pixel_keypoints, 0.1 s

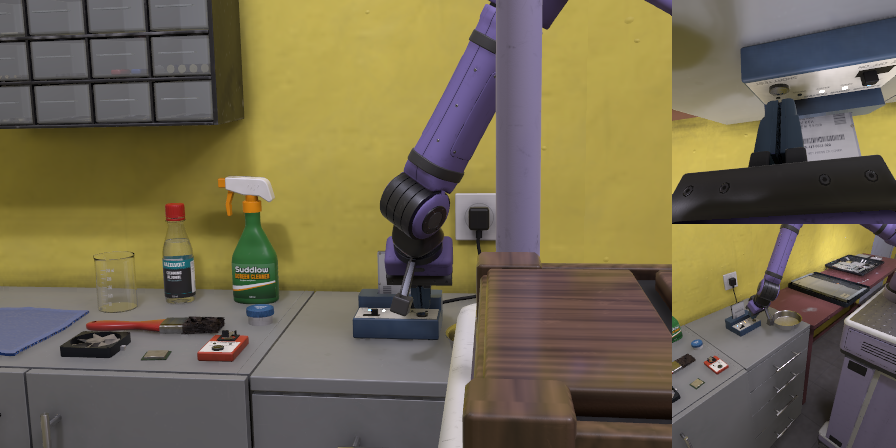R 131 106 1352, 12 70 70, -99 0 17, 1. Camera 413, -3 -98 -18

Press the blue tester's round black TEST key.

R578486484604570482563570487
